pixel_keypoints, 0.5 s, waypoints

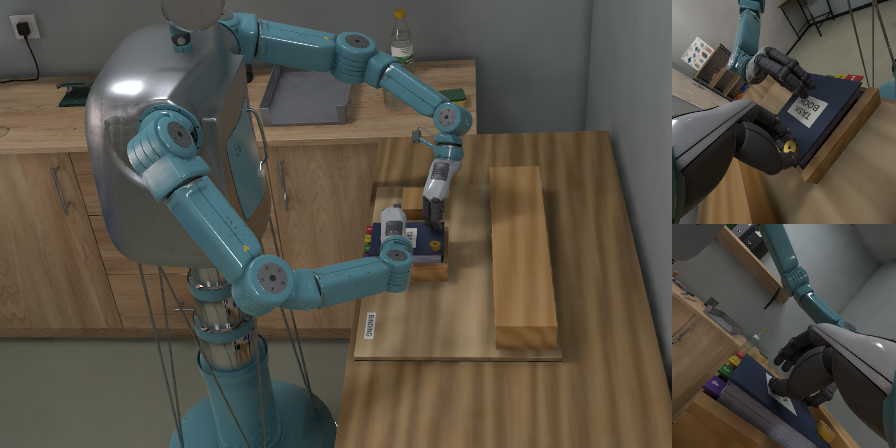R 126 15 2025, 15 15 98, 0 -99 15, 20, tips 15 30 124, 24 64 126, 6 65 125. L 220 -7 2053, 10 81 57, 35 -57 75, 13, tips 16 -32 124, 25 -61 126, 6 -58 124. Base. Camera 2138, -10 -81 -58

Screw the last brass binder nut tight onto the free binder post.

R552501502557534501557493502t498478502i500500500m500500500 L598425500600489498599498502t501500500i500499500m500499500 B500500500
